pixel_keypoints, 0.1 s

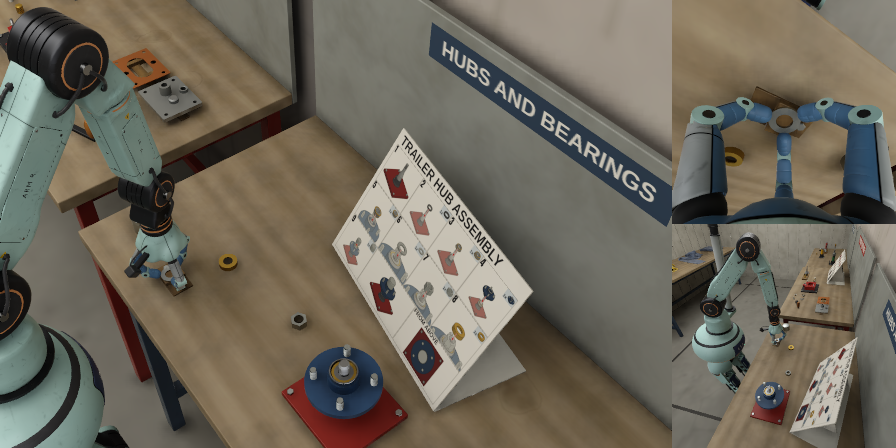R -328 102 1562, 1 66 75, -57 -61 55, 32, tips 0 -23 133, 22 12 133, -21 12 132. Base. Camera 1242, -1 -67 -75

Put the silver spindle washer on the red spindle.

R324516500341587501330563499t500499500i498499499m501499500
